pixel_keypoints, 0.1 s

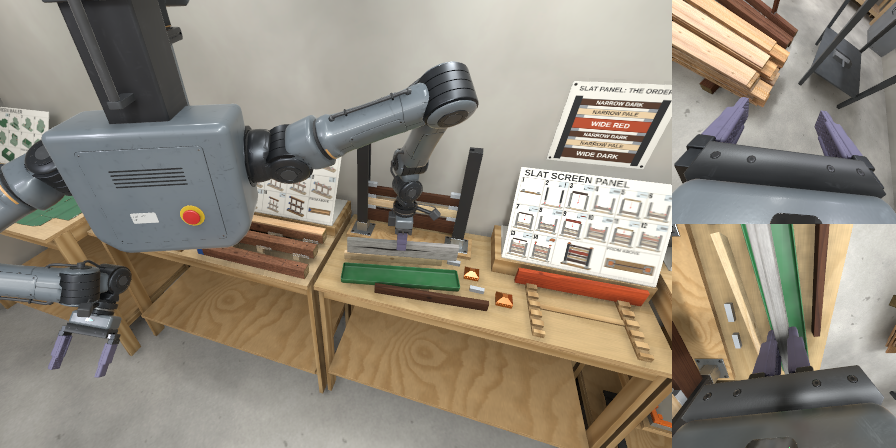R 207 65 1080, 4 81 59, -16 58 -80, 15. L -597 333 791, -17 94 -29, -98 -19 -5, 94. Base. Camera 840, -4 -81 -58

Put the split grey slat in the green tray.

R567483502564527496564533507 L263633500 B500500500
